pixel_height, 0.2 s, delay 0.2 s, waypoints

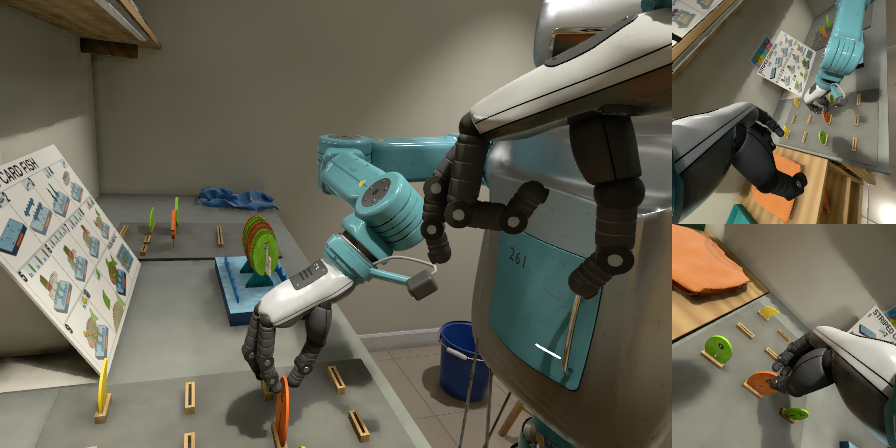R -29 300 409, -6 100 -2, -95 -6 -30, 7, tips 15 36 125, 24 58 126, 7 59 125. L 112 83 238, 0 100 0, 92 0 -39, 44, tips 15 -6 121, 15 -87 122, 6 -44 74. Base. Camera 399, 3 28 96, 100 -9 0

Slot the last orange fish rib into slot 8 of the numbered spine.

R283381091500499500493t500505499i500494500m500492500 L507261316500500500501t500500500i500500500m500500499 B500500500
